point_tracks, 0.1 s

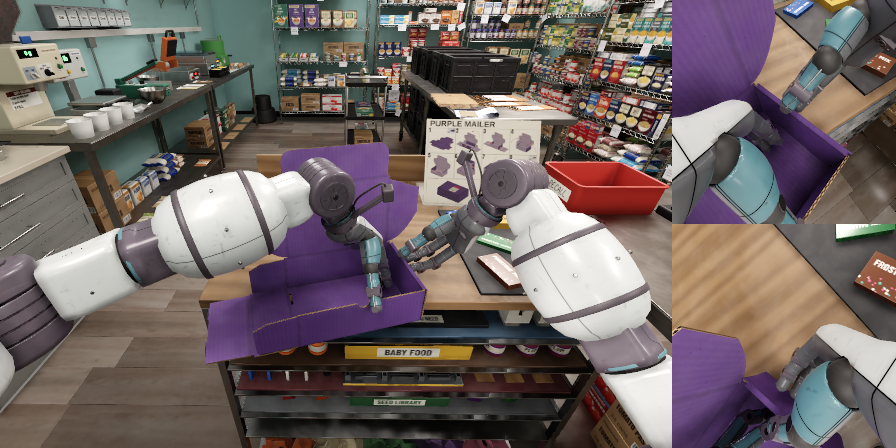R 161 69 714, -85 48 23, 45 42 79, 34, tips 22 31 153, 30 85 155, 6 85 154. L 88 133 661, 27 96 5, -25 12 -96, 119, tips 22 14 152, 30 -127 154, 6 -130 155. Base. Head 0 31. Camera 515, 0 -85 -52
0: (461.3, 228.5, 0.686)
1: (405.8, 250.5, 0.693)
2: (412.7, 258.9, 0.735)
3: (0.022, 0.031, 0.153)
4: (0.030, 0.085, 0.155)
5: (0.006, 0.085, 0.154)
10: (363.2, 232.1, 0.655)
11: (374.5, 301.6, 0.594)
12: (382.8, 279.8, 0.728)
13: (0.022, 0.014, 0.152)
14: (0.030, -0.127, 0.154)
15: (0.006, -0.130, 0.155)
base: (0.000, 0.000, 0.000)
head: (0.000, 0.548)

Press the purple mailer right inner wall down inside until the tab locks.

0: (461.1, 231.6, 0.692)
1: (406.1, 253.3, 0.699)
2: (412.9, 261.6, 0.741)
3: (0.022, 0.031, 0.154)
5: (0.006, 0.086, 0.154)
10: (363.2, 235.2, 0.661)
11: (374.4, 304.0, 0.596)
12: (382.6, 283.5, 0.730)
13: (0.021, 0.013, 0.152)
14: (0.030, -0.130, 0.153)
15: (0.004, -0.133, 0.155)
